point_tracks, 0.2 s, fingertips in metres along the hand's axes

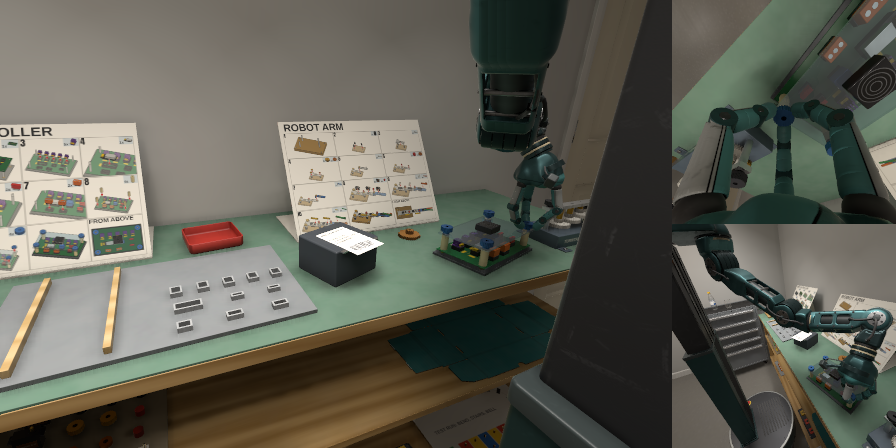R 442 -4 853, -2 93 36, -73 -26 64, 19, tips 0 -19 151, 16 9 151, -15 9 151. Base. Camera 365, 3 -93 -36
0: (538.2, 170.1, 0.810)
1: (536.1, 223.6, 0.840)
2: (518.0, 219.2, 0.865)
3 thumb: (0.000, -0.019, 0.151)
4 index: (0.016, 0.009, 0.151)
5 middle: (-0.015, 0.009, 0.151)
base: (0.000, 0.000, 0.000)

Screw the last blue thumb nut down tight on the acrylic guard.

0: (538.7, 169.8, 0.809)
1: (536.3, 223.4, 0.840)
2: (517.9, 218.8, 0.865)
4 index: (0.017, 0.009, 0.151)
5 middle: (-0.016, 0.009, 0.151)
